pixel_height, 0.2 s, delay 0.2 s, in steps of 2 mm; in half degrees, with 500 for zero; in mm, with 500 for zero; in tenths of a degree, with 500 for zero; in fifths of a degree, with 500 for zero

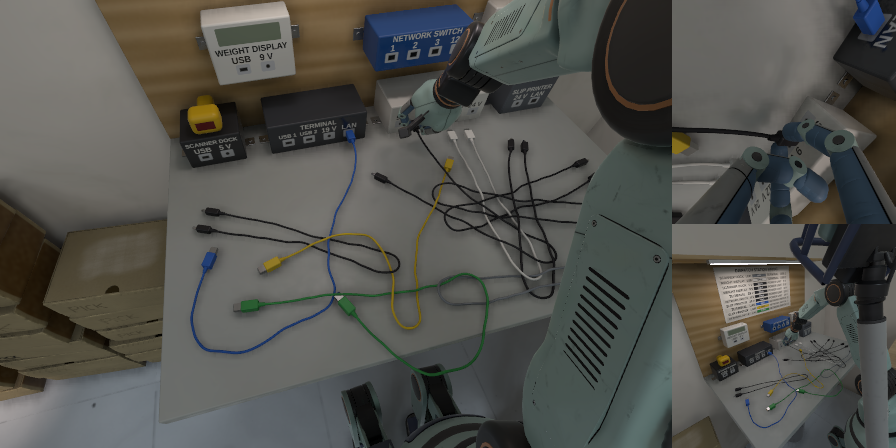R 174 464 570, -13 86 49, -20 -50 84, 18, tips 0 28 102, 11 1 144, -12 1 144. Base. Head -15 56. Camera 1371, 0 83 56, 100 0 0

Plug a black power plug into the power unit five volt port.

R406131442500502500485t500500500i480497489m519497490 B500500500
